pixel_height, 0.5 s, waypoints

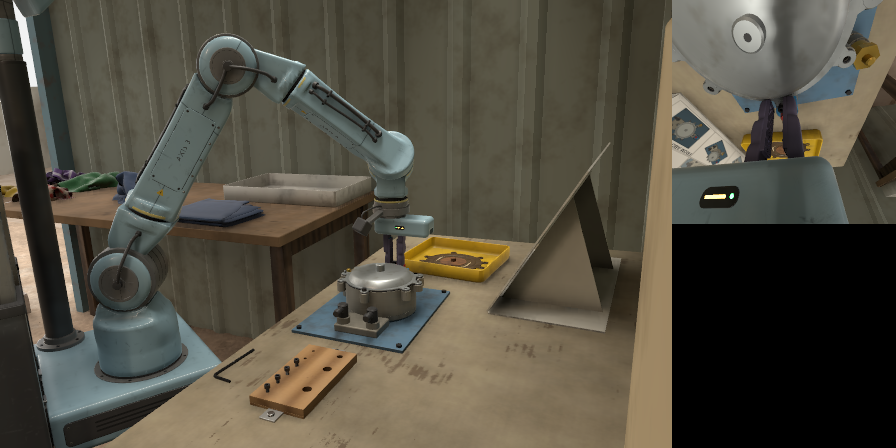R 93 321 987, -1 100 1, -89 -1 46, 12. Base. Camera 405, -1 24 97, 100 4 0

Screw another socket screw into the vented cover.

R384257084500500499499 B500500500
